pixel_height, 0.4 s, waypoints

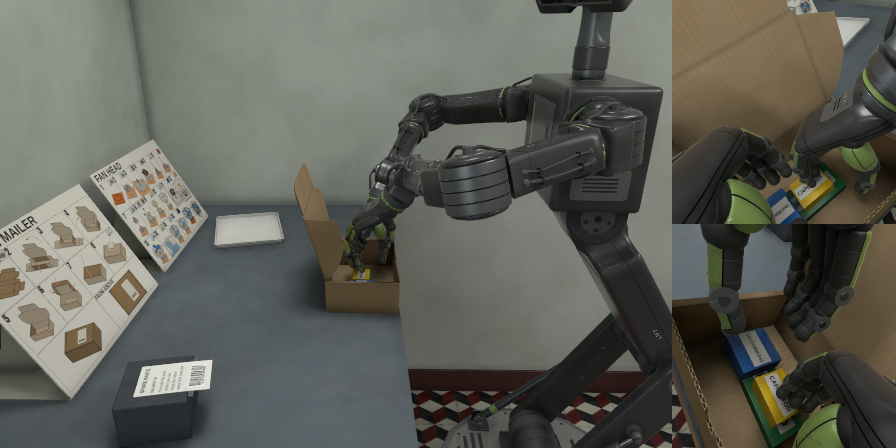R 77 552 1157, 14 98 -12, -84 5 -54, 49, tips 15 15 124, 21 80 126, 4 78 124, -12 81 121, -27 82 109. L 82 471 1093, 15 95 28, 94 -5 -33, 41, tips 16 -22 124, 21 -77 125, 4 -78 125, -12 -80 122, -27 -81 109. Base. Camera 605, -1 36 93, 100 2 0

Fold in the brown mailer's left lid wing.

R374251072507497494511t500500500i500500500m497522504r501499501 L376251104482528501509t499507501i500497500m500499501r500500500l500500500 B500500500
